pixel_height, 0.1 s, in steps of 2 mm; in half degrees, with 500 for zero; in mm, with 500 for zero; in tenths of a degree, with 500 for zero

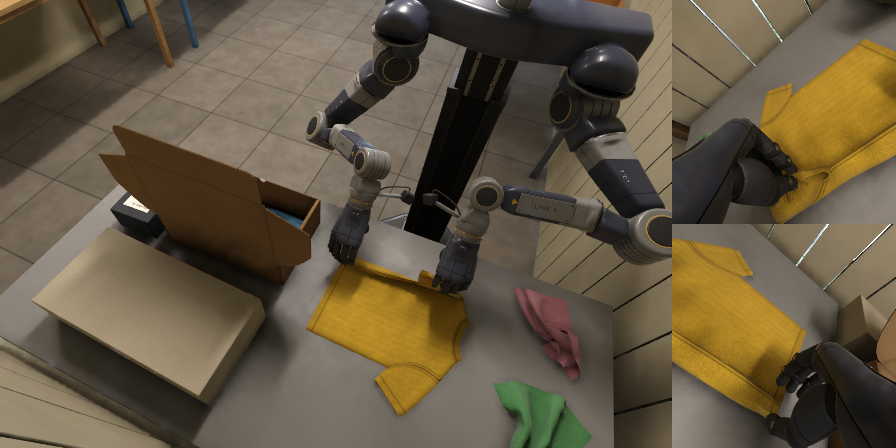R 73 809 498, 0 100 -1, -40 -1 -92, 33, tips 15 23 124, 21 71 125, 4 71 125, -13 70 121, -28 73 109. L 270 780 402, 1 100 0, 41 0 91, 0, tips 15 -39 125, 22 -53 126, 3 -48 124, -13 -47 122, -28 -49 109. Base. Camera 1642, 3 81 59, 100 -4 0

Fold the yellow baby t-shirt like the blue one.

R353251414500500500501t500500500i500501500m500501500r500502500l500500500 L438281431t505461479i497524489m502508495r500500500l500500500 B500500500
